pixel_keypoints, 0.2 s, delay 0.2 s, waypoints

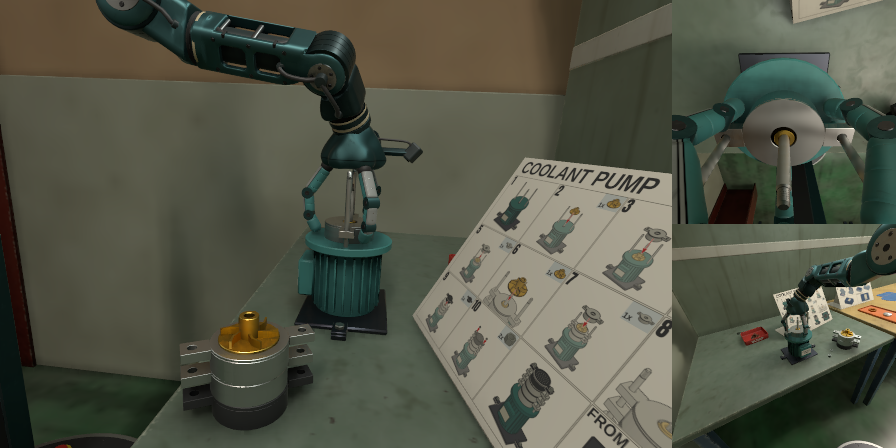R 21 2 612, -5 97 23, -60 16 -78, 90, tips 0 -53 152, 46 26 152, -46 27 152. Base. Camera 287, 5 -97 -23

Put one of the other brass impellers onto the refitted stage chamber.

R517357487532466492491480483t500499500i500500500m499500501 B500500500
